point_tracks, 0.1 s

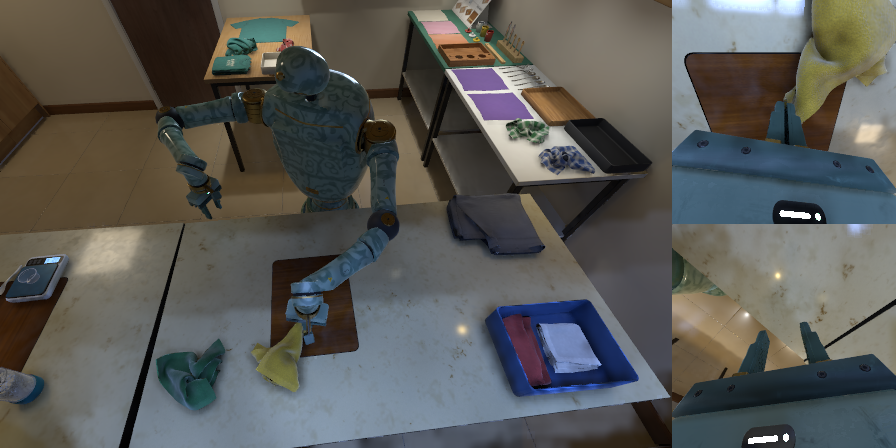R -446 -49 1093, 0 61 79, -42 72 -56, 44. L -85 307 903, -6 65 76, -99 -13 3, 2. Base. Camera 981, -1 -61 -79
0: (200.9, 186.3, 0.998)
1: (218.2, 203.7, 1.111)
2: (206.8, 215.9, 1.075)
10: (306.4, 307.7, 0.811)
11: (303.0, 324.4, 0.903)
12: (310.4, 325.4, 0.902)
base: (0.000, 0.000, 0.000)

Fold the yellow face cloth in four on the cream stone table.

0: (200.8, 186.3, 0.998)
1: (218.2, 203.7, 1.111)
2: (206.8, 215.9, 1.075)
10: (305.4, 298.8, 0.783)
11: (302.2, 318.6, 0.871)
12: (309.1, 320.5, 0.868)
